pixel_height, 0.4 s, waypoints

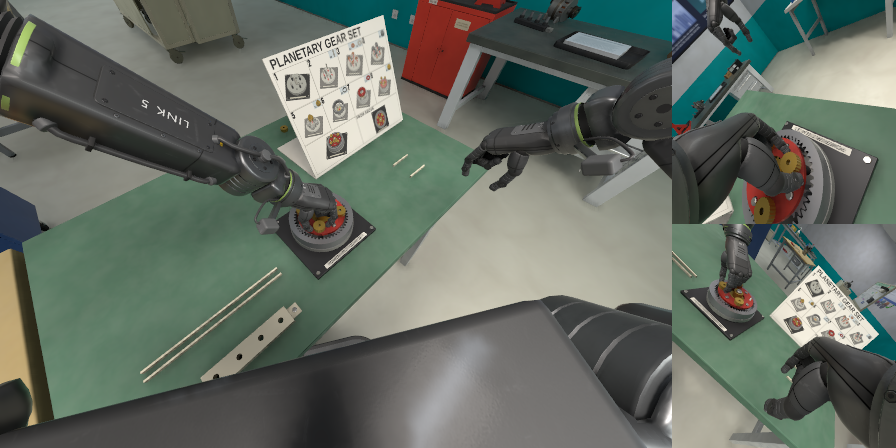R 267 300 295, 0 100 1, -74 -1 67, 25, tips 12 13 105, 12 66 106, 5 36 62, -9 33 55, -18 33 50. L -32 400 257, 0 100 -1, -95 0 -31, 18, tips 13 -15 104, 14 -54 105, 5 -38 53, -8 -35 48, -18 -35 43. Base. Head -13 57. Camera 482, 0 84 54, 100 0 0

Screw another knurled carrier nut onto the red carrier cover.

R480177182500500500501t500500500i500500500m500501500r500500500l500500500 L319223082501385501498t500498500i499499500m500501509r500501508l501502507 B500500500 E501500
